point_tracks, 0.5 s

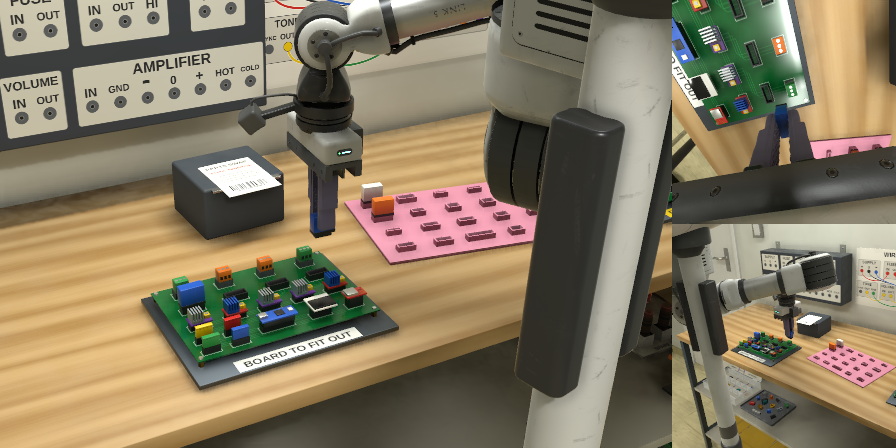R -16 -10 1169, -1 88 47, -43 -43 79, 11. Base. Camera 628, 2 -88 -47
0: (322.5, 122.5, 1.112)
1: (327.1, 220.3, 1.156)
2: (316.2, 209.2, 1.181)
base: (0.000, 0.000, 0.000)

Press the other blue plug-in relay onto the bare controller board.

0: (244.9, 142.4, 1.054)
1: (251.7, 242.2, 1.103)
2: (244.6, 234.5, 1.119)
